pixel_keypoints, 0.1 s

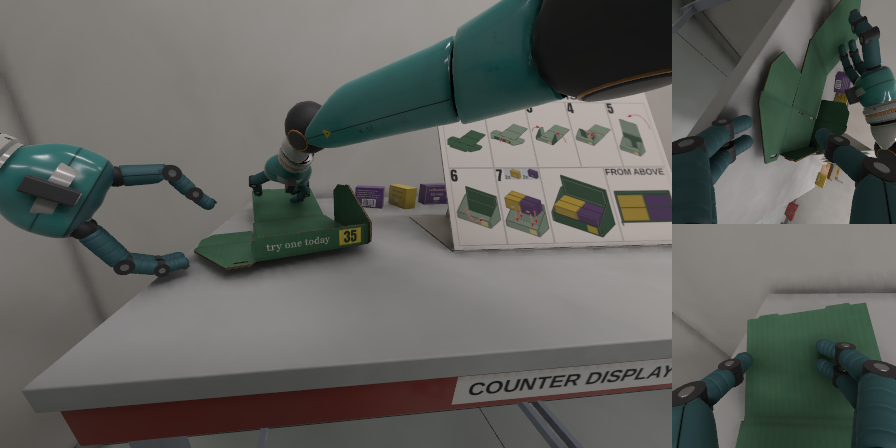R -140 -73 536, -43 30 85, 90 4 44, 65, tips 0 -42 146, 12 41 147, -12 40 146. L -196 8 297, 60 36 72, 37 -92 15, 66, tips 0 42 146, 12 -41 146, -12 -41 147. Base. Head 7 19. Camera 158, 0 -95 -32

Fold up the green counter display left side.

R453414500420450497459455503t500500500i500500500m500501501 L218444502368463502336555500t500500500i500499500m500500500 B500500500
